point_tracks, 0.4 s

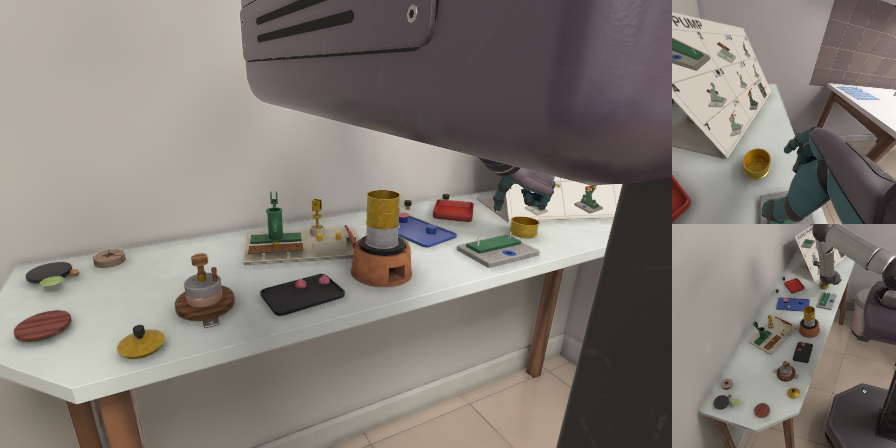R 378 -41 836, 12 66 74, 99 -8 -9, 50, tips 15 2 125, 15 91 126, 6 44 74, -10 40 66, -21 39 59. Base. Camera 352, 0 -93 -36
0: (534.6, 156.9, 0.747)
1: (502.5, 204.1, 0.839)
2: (537.9, 201.3, 0.833)
3: (0.015, 0.002, 0.125)
4: (0.015, 0.091, 0.126)
5: (0.006, 0.044, 0.074)
6: (-0.010, 0.040, 0.066)
7: (-0.021, 0.039, 0.059)
base: (0.000, 0.000, 0.000)

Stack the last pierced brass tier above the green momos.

0: (546.1, 162.9, 0.759)
1: (513.1, 204.1, 0.860)
2: (549.5, 206.7, 0.843)
4: (0.015, 0.091, 0.125)
7: (-0.022, 0.039, 0.060)
